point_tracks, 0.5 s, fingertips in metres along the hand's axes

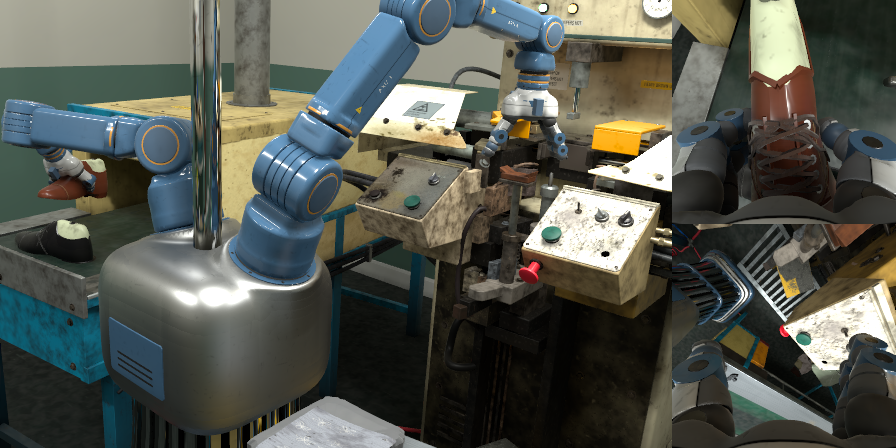R 374 -151 1365, -5 96 28, 99 1 11, 115, tips 0 -72 116, 15 70 117, -15 70 117. L -713 -110 1895, 17 62 77, 94 13 -31, 52, tips 0 41 115, 14 -34 117, -15 -35 117. Camera 1374, 4 -96 -29
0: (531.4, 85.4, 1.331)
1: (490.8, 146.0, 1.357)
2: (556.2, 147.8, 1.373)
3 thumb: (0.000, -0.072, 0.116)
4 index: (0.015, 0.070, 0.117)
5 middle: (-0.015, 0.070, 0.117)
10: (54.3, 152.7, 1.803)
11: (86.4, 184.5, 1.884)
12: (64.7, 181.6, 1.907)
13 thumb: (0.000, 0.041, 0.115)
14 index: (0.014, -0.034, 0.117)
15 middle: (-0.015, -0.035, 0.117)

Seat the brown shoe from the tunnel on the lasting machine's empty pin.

0: (532.1, 83.2, 1.329)
1: (488.3, 140.6, 1.365)
2: (550.7, 147.0, 1.374)
3 thumb: (0.000, -0.066, 0.117)
4 index: (0.015, 0.064, 0.118)
5 middle: (-0.015, 0.064, 0.118)
10: (59.3, 140.0, 1.774)
11: (91.3, 172.4, 1.853)
12: (74.0, 171.5, 1.873)
13 thumb: (0.000, 0.019, 0.108)
14 index: (0.015, -0.015, 0.110)
15 middle: (-0.015, -0.017, 0.111)
